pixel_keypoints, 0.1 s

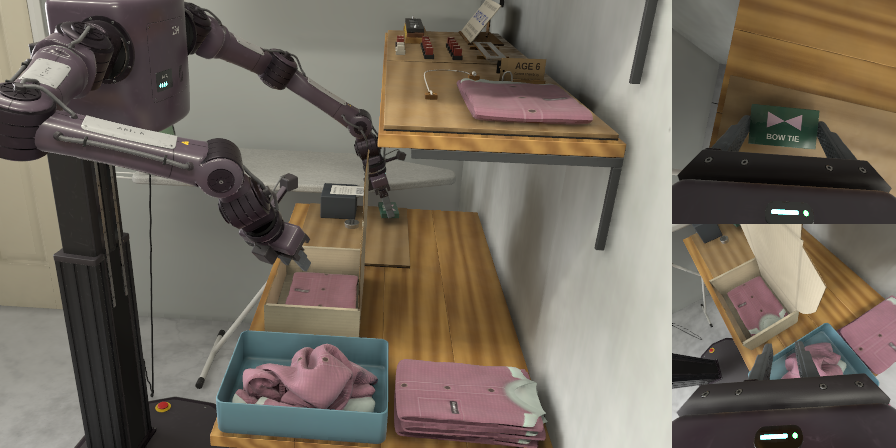R -75 68 1175, 34 49 80, 84 24 -50, 32. L 162 -53 1966, 33 85 41, 6 41 -91, 93. Base. Camera 798, 2 -91 -41

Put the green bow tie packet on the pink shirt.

R432507500 L537410481551472483547453480 B500500500
